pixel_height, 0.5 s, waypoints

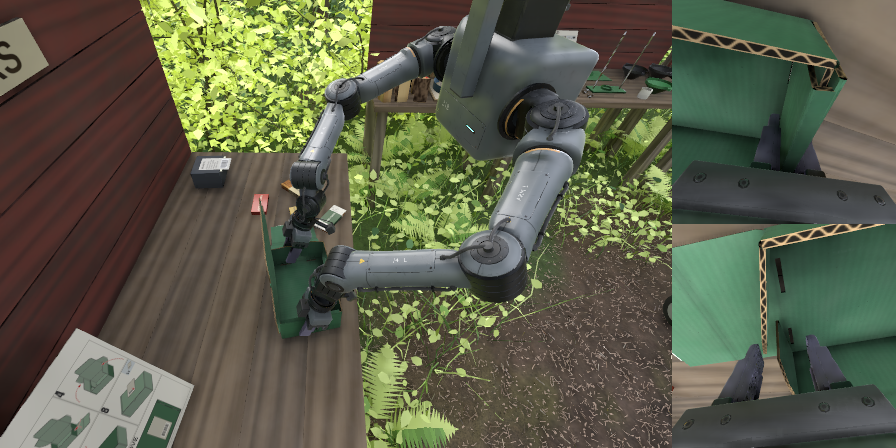R -128 806 662, -35 93 -9, 23 -1 -97, 52. L -66 825 417, -34 94 -8, 22 0 -98, 13. Base. Camera 855, 1 72 70, 100 -2 0

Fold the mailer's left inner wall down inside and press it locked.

R296255022501500500475 L304327029500500500487 B500500500
